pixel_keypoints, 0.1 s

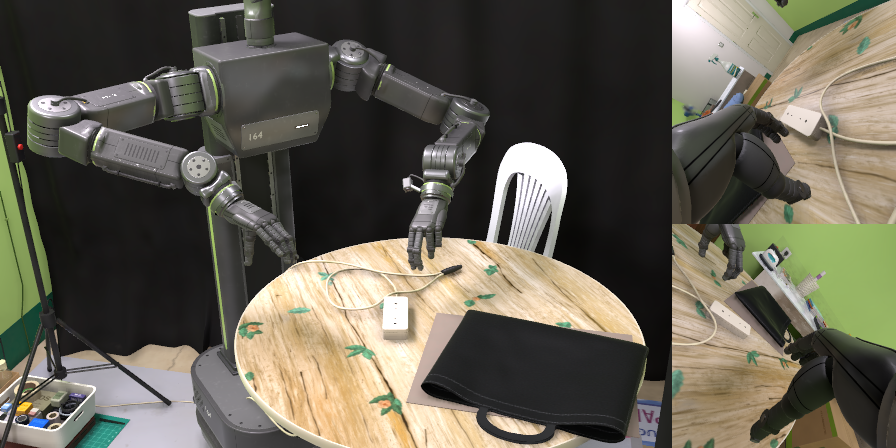R -120 62 1427, 22 96 17, 86 -11 -49, 81, tips 13 -10 103, 18 89 104, 3 90 105, -11 90 102, -24 88 86. L 174 69 1543, 9 97 23, 48 -25 84, 60, tips 12 -4 105, 20 -76 105, 5 -76 105, -8 -34 55, -18 -33 50. Camera 1530, -4 -91 -42

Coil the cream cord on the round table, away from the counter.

R418455500 L588460505596535513589557507t500500500i500499500m500499500l500500500
